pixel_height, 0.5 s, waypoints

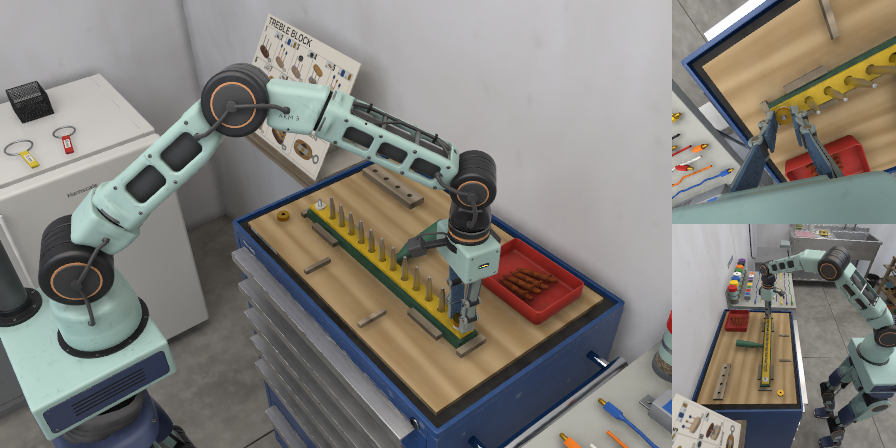R 166 833 775, 0 100 0, -37 0 93, 25. Base. Camera 905, -4 63 78, 100 6 0

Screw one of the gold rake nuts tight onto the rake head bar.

R460313072500500500515 B500500500
